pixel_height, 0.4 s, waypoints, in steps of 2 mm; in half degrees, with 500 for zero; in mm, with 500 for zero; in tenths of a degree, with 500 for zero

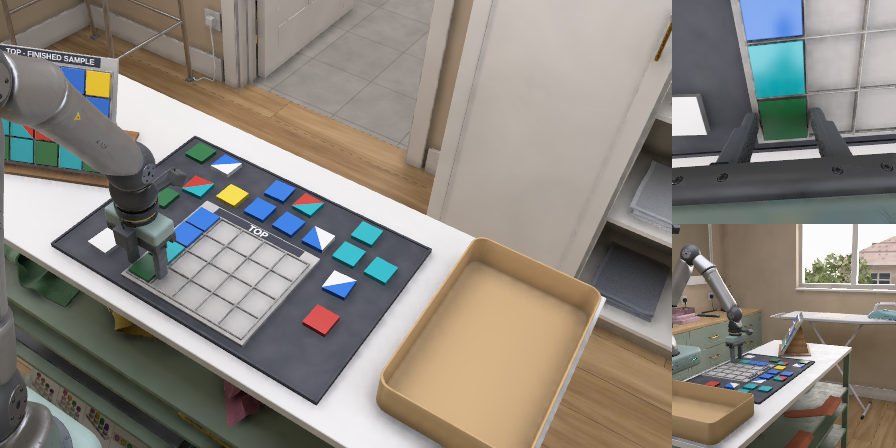R -268 926 819, 0 100 1, 85 0 -53, 54. Base. Camera 1818, 5 70 71, 100 -7 0

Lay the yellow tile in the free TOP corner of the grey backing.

R148255452 B500500500
